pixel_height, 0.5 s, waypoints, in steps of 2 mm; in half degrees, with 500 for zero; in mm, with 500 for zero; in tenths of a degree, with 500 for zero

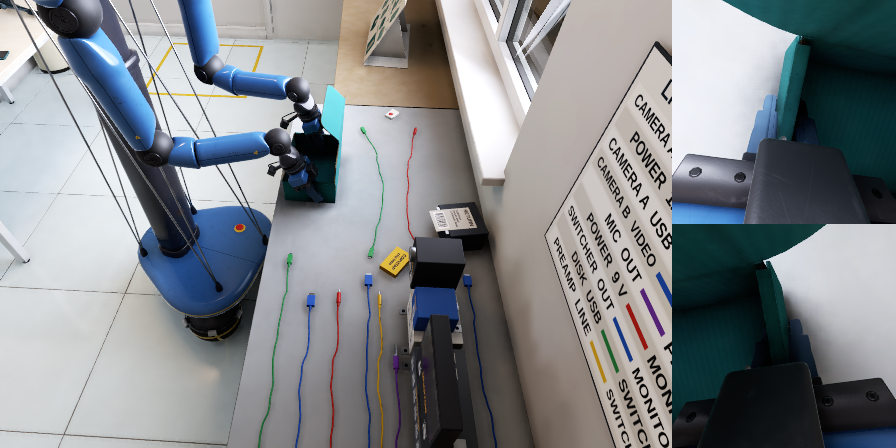R -47 953 946, 48 88 -4, -9 0 -100, 13. L -34 948 1173, 34 94 -5, -9 -2 -100, 17. Base. Camera 1720, 1 75 66, 100 -1 0

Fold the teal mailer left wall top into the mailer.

R317195382500499497490 L323146384502500501491 B500500500
